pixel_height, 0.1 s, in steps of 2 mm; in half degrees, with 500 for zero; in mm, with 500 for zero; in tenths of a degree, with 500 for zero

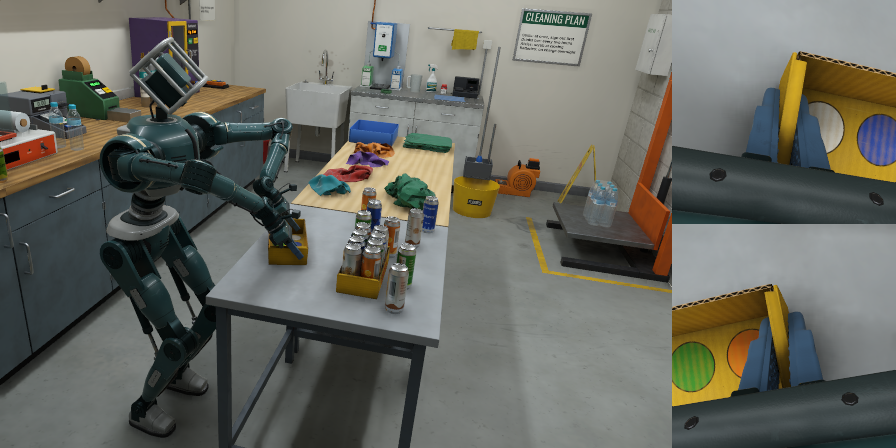R -69 799 1624, 62 79 4, 9 -2 -100, 9. L -97 807 1878, 62 78 7, 10 1 -100, 9. Base. Camera 1659, 3 39 92, 100 -7 0

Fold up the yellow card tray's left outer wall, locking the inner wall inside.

R299258421499501498499 L295229420501500499498 B500500500
